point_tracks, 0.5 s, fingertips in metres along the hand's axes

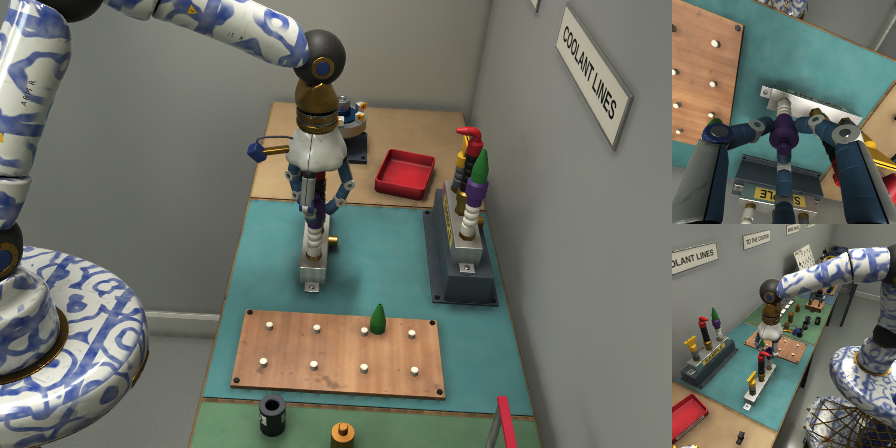R -32 -24 1064, -3 80 60, 24 -58 78, 28, tips 0 -22 145, 19 12 145, -19 11 145. Base. Camera 760, 4 -79 -61
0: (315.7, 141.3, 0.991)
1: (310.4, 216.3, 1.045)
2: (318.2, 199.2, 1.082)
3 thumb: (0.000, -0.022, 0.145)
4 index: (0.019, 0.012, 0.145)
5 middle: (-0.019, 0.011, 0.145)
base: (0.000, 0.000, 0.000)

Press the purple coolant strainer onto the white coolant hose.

0: (315.7, 142.8, 0.993)
1: (308.0, 222.6, 1.036)
2: (320.3, 196.0, 1.095)
3 thumb: (0.000, -0.037, 0.146)
4 index: (0.031, 0.018, 0.147)
5 middle: (-0.031, 0.018, 0.147)
